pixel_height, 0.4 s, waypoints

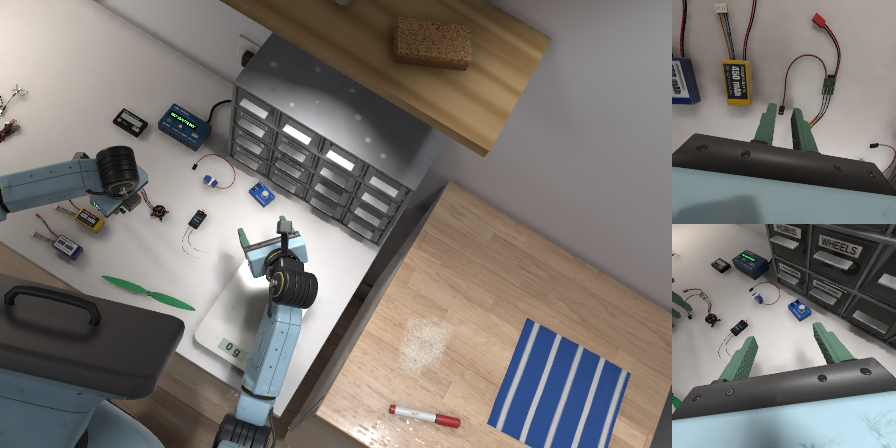R 92 1381 562, -25 58 77, 93 -7 35, 78. L -203 1448 625, -8 99 10, 65 -2 76, 22. Camera 1479, 16 91 38, 98 -17 0

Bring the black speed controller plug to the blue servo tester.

R265218060508490511500 L117206010
